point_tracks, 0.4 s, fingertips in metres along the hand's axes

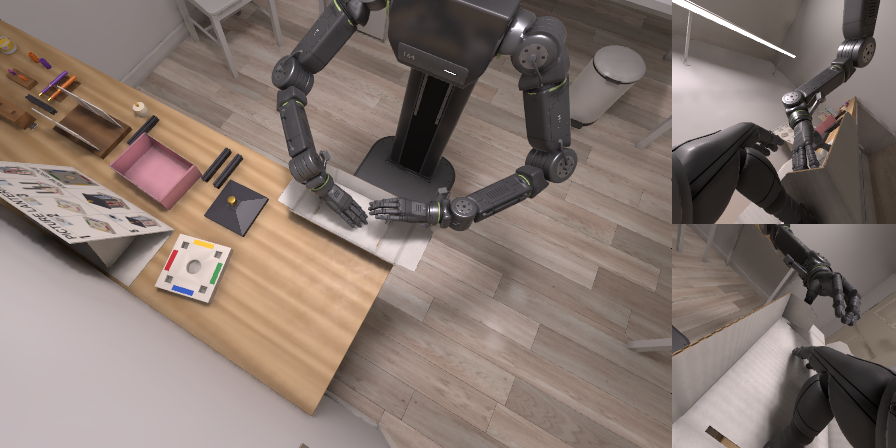R 19 -45 1030, 3 39 92, 86 46 -23, 81, tips 10 -31 88, 21 113 90, 4 122 92, -13 112 91, -29 99 77. L 131 -33 952, -74 20 65, 67 32 67, 81, tips 13 12 103, 18 -89 104, 3 -90 106, -11 -90 102, -23 -88 86. Base. Camera 1734, -2 -38 -93
0: (340.8, 188.3, 0.920)
1: (327.0, 200.4, 1.041)
2: (356.3, 215.5, 1.019)
3 thumb: (0.010, -0.031, 0.088)
4 index: (0.021, 0.113, 0.090)
5 middle: (0.004, 0.122, 0.092)
6 ring: (-0.013, 0.112, 0.091)
7 little: (-0.029, 0.099, 0.077)
10: (421.8, 200.4, 0.875)
11: (392.8, 217.0, 0.986)
12: (371.5, 204.3, 0.919)
13 thumb: (0.013, 0.012, 0.103)
14 index: (0.018, -0.089, 0.104)
15 middle: (0.003, -0.090, 0.106)
16 ring: (-0.011, -0.090, 0.102)
17 little: (-0.023, -0.088, 0.086)
base: (0.000, 0.000, 0.000)

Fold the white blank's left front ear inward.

0: (340.8, 189.2, 0.926)
1: (327.2, 200.8, 1.048)
2: (356.2, 216.1, 1.025)
3 thumb: (0.013, -0.031, 0.088)
4 index: (0.021, 0.119, 0.083)
5 middle: (0.002, 0.115, 0.097)
6 ring: (-0.014, 0.107, 0.095)
10: (410.4, 187.7, 0.892)
11: (383.5, 204.8, 1.004)
12: (361.9, 190.3, 0.939)
13 thumb: (0.013, 0.010, 0.103)
16 ring: (-0.010, -0.090, 0.102)
base: (0.000, 0.000, -0.001)
